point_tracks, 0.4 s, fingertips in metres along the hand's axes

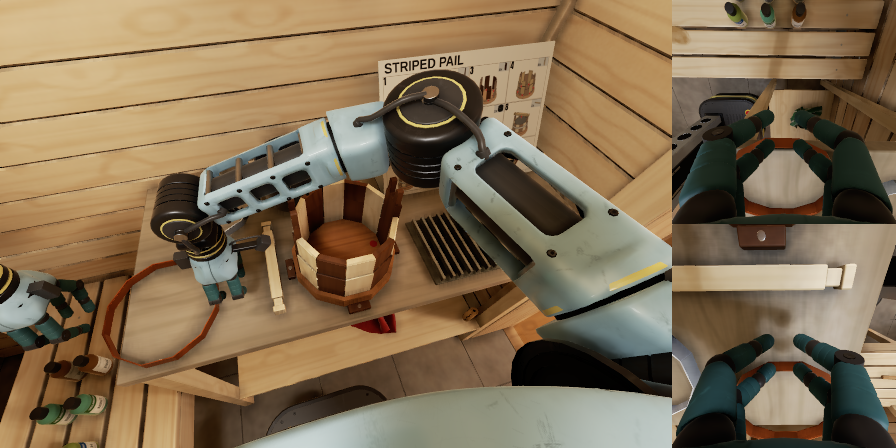R -198 111 535, -3 59 81, 26 79 -56, 19, tips 18 -18 131, 19 18 131, -19 18 131, -19 -17 131. L -458 167 495, 3 58 81, -26 -78 57, 20, tips 19 18 131, 19 -18 131, -19 -18 131, -19 18 131. Base. Head -15 54. Camera 1364, 0 -58 -81
0: (209.5, 249.1, 0.438)
1: (229.5, 272.6, 0.546)
2: (230.6, 291.3, 0.524)
3 thumb: (0.018, -0.018, 0.131)
4 index: (0.019, 0.018, 0.131)
5 middle: (-0.019, 0.018, 0.131)
6 ring: (-0.019, -0.017, 0.131)
10: (5.0, 293.1, 0.397)
11: (75.2, 308.1, 0.506)
12: (69.2, 330.5, 0.483)
13 thumb: (0.019, 0.018, 0.131)
14 index: (0.019, -0.018, 0.131)
15 middle: (-0.019, -0.018, 0.131)
16 ring: (-0.019, 0.018, 0.131)
base: (0.000, 0.000, 0.000)
head: (-0.266, 0.948)

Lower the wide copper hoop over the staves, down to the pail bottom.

0: (210.7, 251.4, 0.442)
1: (230.4, 274.2, 0.550)
2: (231.5, 292.9, 0.528)
6 ring: (-0.019, -0.018, 0.131)
10: (7.7, 295.0, 0.400)
11: (76.9, 309.4, 0.509)
12: (70.9, 332.0, 0.487)
14 index: (0.019, -0.018, 0.132)
16 ring: (-0.019, 0.019, 0.131)
